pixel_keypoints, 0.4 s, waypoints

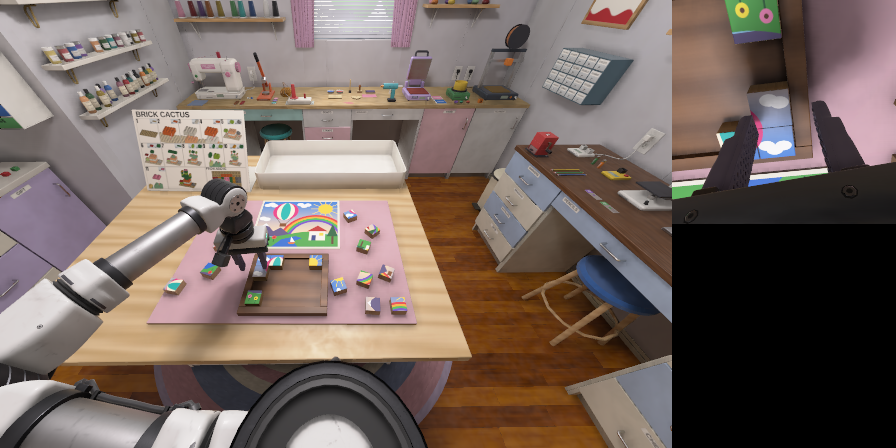R -219 107 619, 0 71 71, -99 7 -7, 46. Base. Camera 581, 0 -71 -71

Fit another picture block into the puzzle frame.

R369507501398543524374564477 B500500500
